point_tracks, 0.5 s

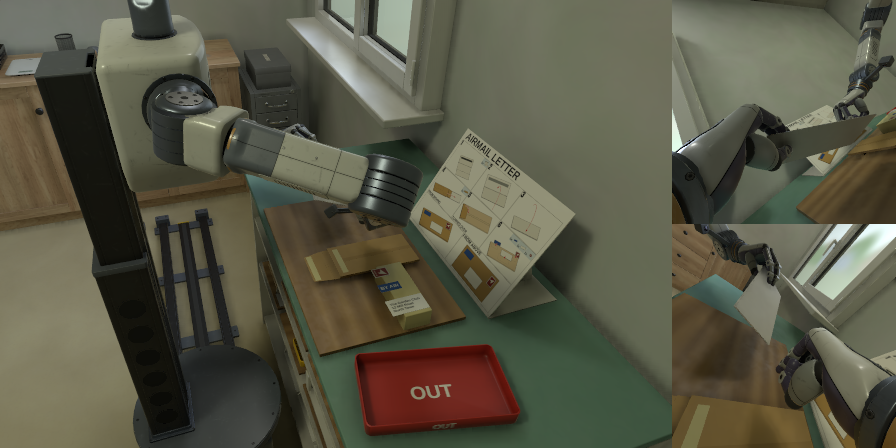R 63 -24 1304, -5 48 88, -5 -88 48, 0, tips 21 44 80, 17 48 125, 6 44 75, -10 40 66, -22 39 60. L -65 -200 1429, 80 60 -6, -40 61 69, 0, tips 15 -42 122, 24 -55 124, 5 -54 123, -11 -42 56, -22 -41 51. Base. Camera 854, 2 -80 -60
0: (363.5, 188.9, 1.199)
1: (359.3, 217.0, 1.299)
2: (358.8, 210.4, 1.309)
3: (0.021, 0.044, 0.080)
4: (0.017, 0.048, 0.125)
5: (0.006, 0.044, 0.075)
6: (-0.010, 0.040, 0.066)
7: (-0.022, 0.039, 0.060)
10: (278.9, 128.8, 1.437)
11: (310.9, 155.7, 1.436)
12: (313.5, 150.8, 1.422)
13: (0.015, -0.042, 0.122)
14: (0.024, -0.055, 0.124)
15: (0.005, -0.054, 0.123)
16: (-0.011, -0.042, 0.056)
17: (-0.022, -0.041, 0.051)
base: (0.000, 0.000, 0.000)

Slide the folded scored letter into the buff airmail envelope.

0: (365.0, 193.0, 1.185)
1: (361.8, 221.8, 1.284)
2: (361.7, 215.1, 1.294)
10: (283.6, 124.1, 1.414)
11: (314.3, 151.4, 1.394)
12: (317.4, 145.5, 1.384)
13: (0.016, -0.060, 0.114)
14: (0.021, -0.044, 0.119)
15: (0.005, -0.040, 0.114)
16: (-0.011, -0.043, 0.056)
17: (-0.021, -0.042, 0.052)
